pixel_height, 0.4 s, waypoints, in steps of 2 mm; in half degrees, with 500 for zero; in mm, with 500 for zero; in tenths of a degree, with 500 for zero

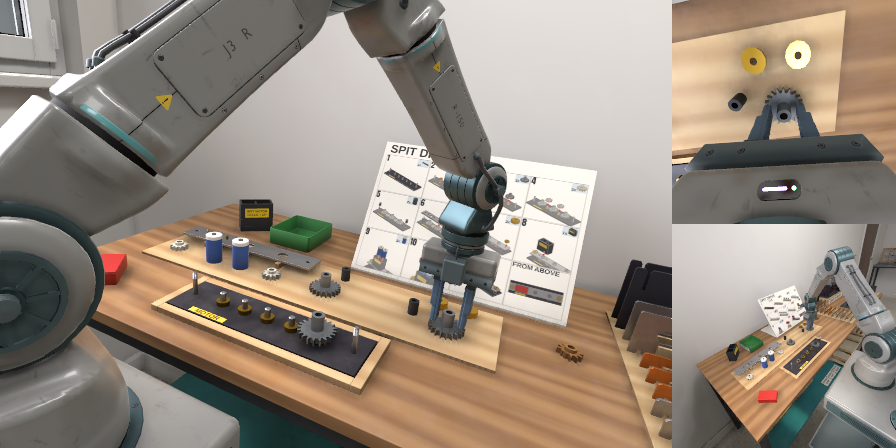R 216 337 571, 1 100 0, 87 -1 -49, 34. Base. Camera 1220, 3 32 95, 100 -9 0

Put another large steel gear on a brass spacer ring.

R449311446501499500476
